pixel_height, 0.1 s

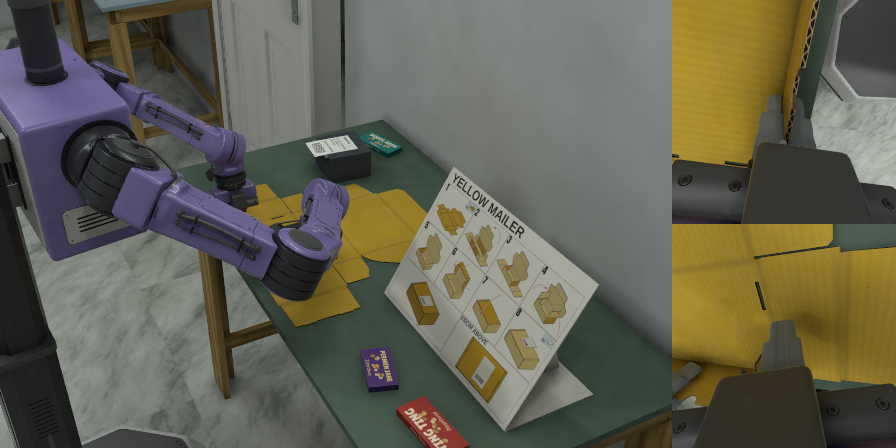R -62 1042 1399, -15 94 31, 39 35 -85, 0. L -227 1062 1529, 10 97 -20, -91 1 -42, 7. Base. Camera 1091, -1 56 83, 100 1 0

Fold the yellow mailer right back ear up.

R341264052511500505500 L240238024500500500493 B500500500
